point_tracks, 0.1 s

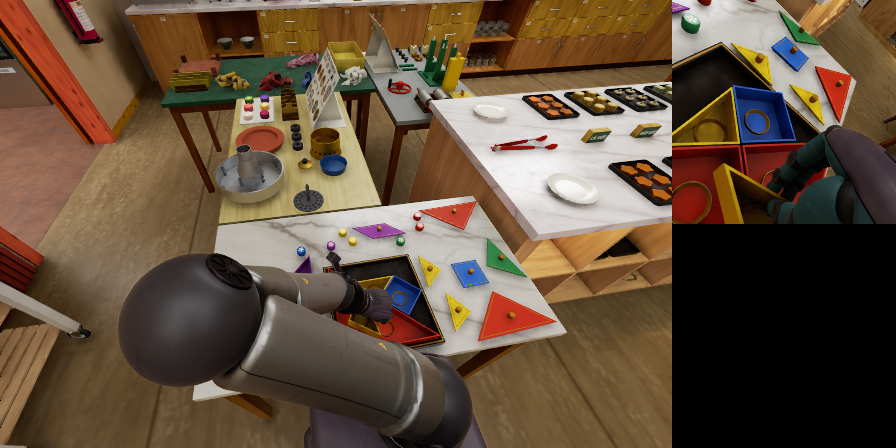R 92 236 740, -5 65 75, 96 -19 23, 0, tips 15 39 124, 24 53 125, 6 55 125, -10 42 57, -22 41 53. Base. Camera 825, 0 -65 -76
0: (376.8, 290.1, 0.650)
1: (365.9, 312.2, 0.738)
2: (372.9, 310.3, 0.742)
3: (0.015, 0.039, 0.124)
4: (0.024, 0.053, 0.125)
5: (0.006, 0.055, 0.125)
6: (-0.010, 0.042, 0.057)
7: (-0.022, 0.041, 0.053)
base: (0.000, 0.000, 0.000)

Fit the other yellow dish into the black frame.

0: (403.1, 286.7, 0.654)
1: (389.5, 308.9, 0.743)
2: (396.4, 307.3, 0.747)
3: (0.016, 0.047, 0.122)
4: (0.023, 0.049, 0.124)
5: (0.006, 0.052, 0.123)
7: (-0.021, 0.041, 0.053)
